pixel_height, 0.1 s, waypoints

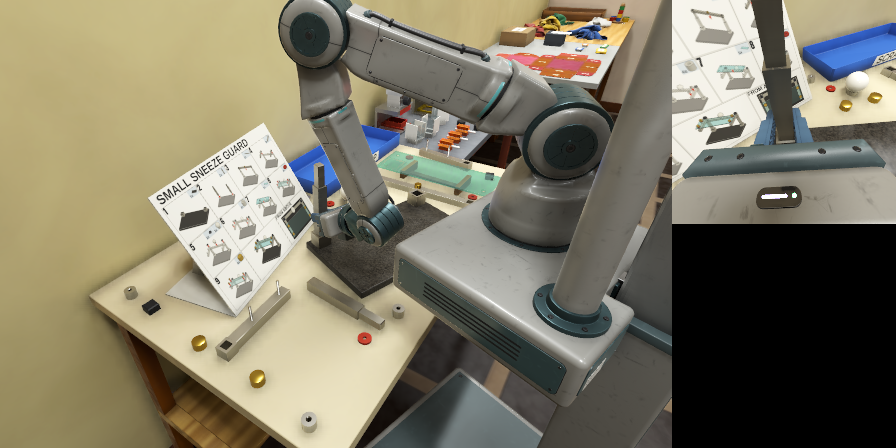R -45 524 810, -53 40 75, 82 1 57, 23. Base. Camera 630, -1 56 83, 100 2 0

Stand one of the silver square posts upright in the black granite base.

R321221086500500500477 B500500500
